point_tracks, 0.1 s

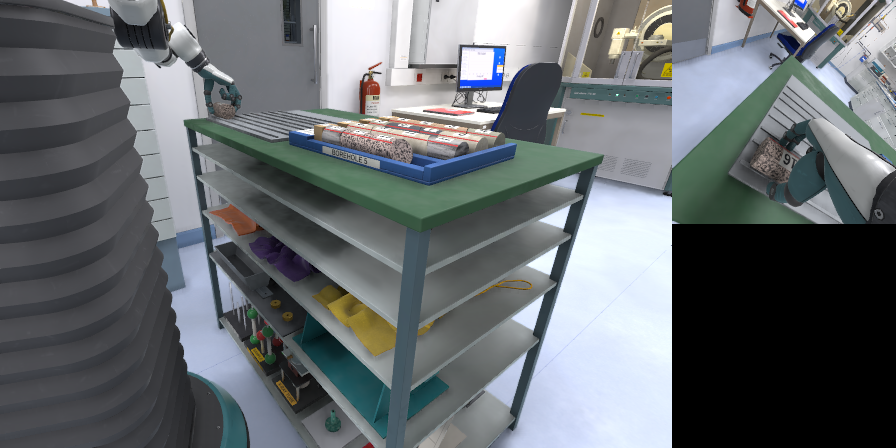R -367 -375 1164, -1 91 41, 79 -25 56, 56, tips 15 11 124, 23 82 125, 6 82 125, -10 40 66, -21 39 60. Base. Camera 1060, 1 -91 -41
0: (217.1, 67.1, 1.115)
1: (210.3, 108.3, 1.143)
2: (233.1, 106.7, 1.186)
3: (0.015, 0.011, 0.124)
4: (0.023, 0.082, 0.125)
5: (0.006, 0.082, 0.125)
6: (-0.010, 0.040, 0.066)
7: (-0.021, 0.039, 0.060)
base: (0.000, 0.000, 0.000)

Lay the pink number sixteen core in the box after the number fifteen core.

0: (217.1, 67.1, 1.115)
1: (211.5, 108.2, 1.145)
2: (232.0, 106.8, 1.183)
3: (0.015, 0.017, 0.124)
4: (0.023, 0.077, 0.125)
5: (0.006, 0.077, 0.125)
7: (-0.021, 0.039, 0.059)
